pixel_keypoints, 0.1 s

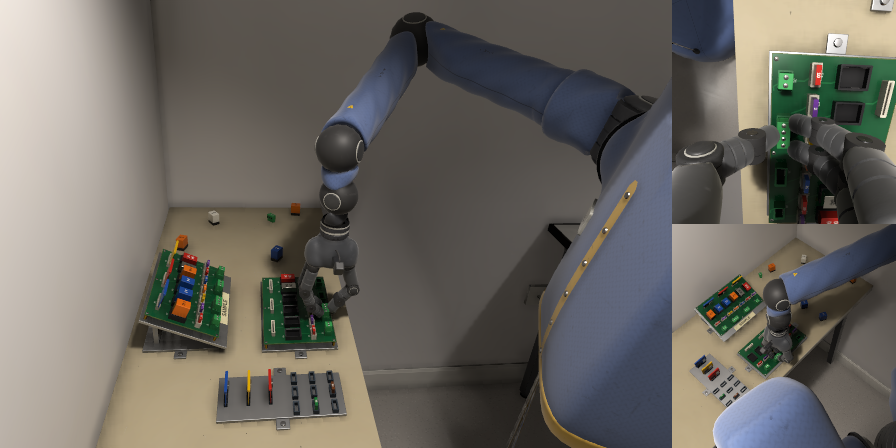R -23 176 1144, -11 88 46, -99 -4 -16, 8, tips 0 -16 175, 15 14 177, -15 15 177. Base. Camera 748, 7 -88 -47

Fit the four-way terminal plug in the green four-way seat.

R494549500494618500484618501t500499500i500501500m500501500 B500500500
